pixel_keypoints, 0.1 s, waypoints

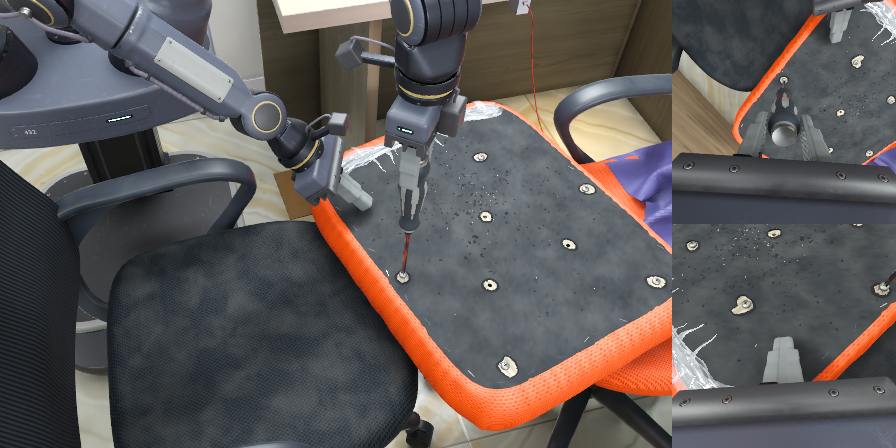R 42 -36 1100, 68 53 50, -13 76 -64, 0. L 97 -69 848, 0 64 77, 42 -69 58, 35. Camera 1470, 0 -65 -76

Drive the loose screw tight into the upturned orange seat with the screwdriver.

R472399501526458501525472501 L589297503590401496567429508
